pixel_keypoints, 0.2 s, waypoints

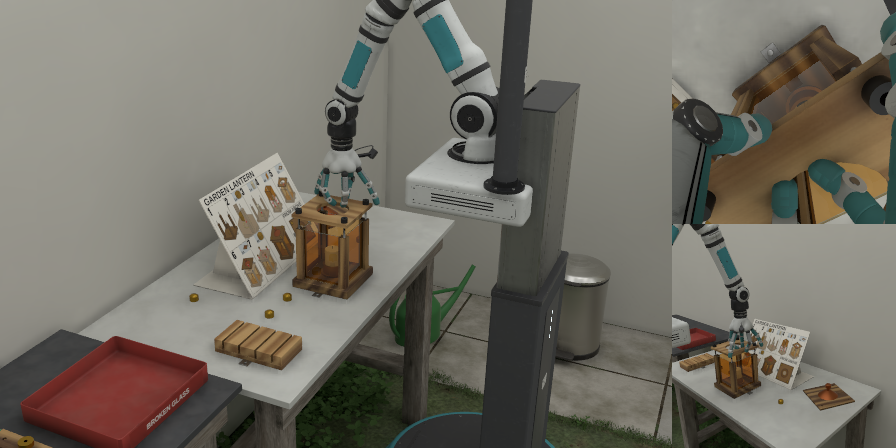R 16 -68 2247, 0 92 40, -45 36 -82, 35, tips 0 -27 146, 91 -30 145, 15 20 146, -14 20 146, -89 -29 145. Base. Camera 1073, -1 -91 -41

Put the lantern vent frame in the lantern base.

R505402501508460498501468503t500521489i500500500m502483493r499480492l500500500 B500500500
